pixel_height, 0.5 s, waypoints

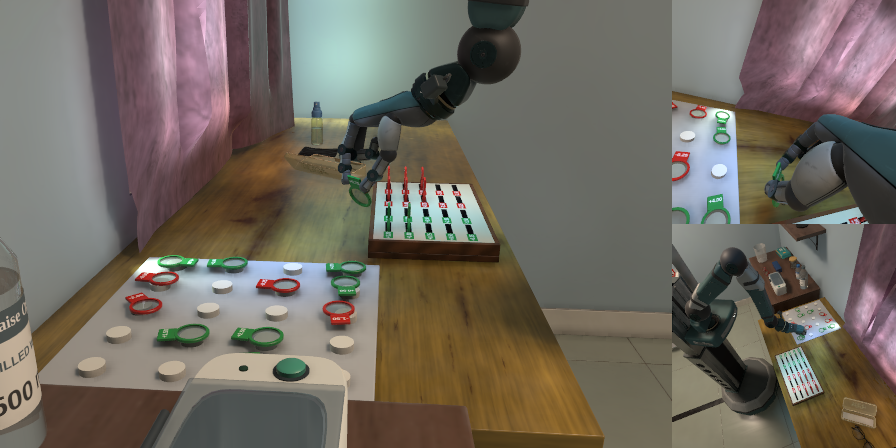R 31 227 838, -31 94 -12, -74 -16 65, 7, tips 15 32 124, 16 65 125, 7 45 63. Base. Camera 354, 0 33 94, 100 0 0

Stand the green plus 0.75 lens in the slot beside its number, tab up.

R405170126452568519493t501509498i501490497m500500500 B500500500
